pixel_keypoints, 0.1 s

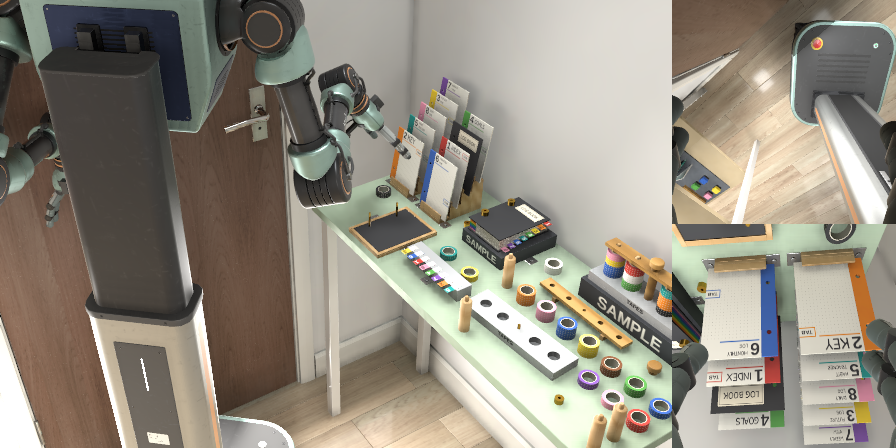R 128 -195 1975, 52 47 72, -51 -51 70, 107, tips 0 -62 148, 12 63 148, -12 63 148. L -561 -4 1851, 1 81 58, 98 11 -16, 126, tips 0 75 145, 12 -74 147, -12 -74 147. Base. Camera 1206, -2 -81 -58

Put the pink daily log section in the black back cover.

R527329511573375510544344508t500498499i500500500m500500500 L238428500 B500500500
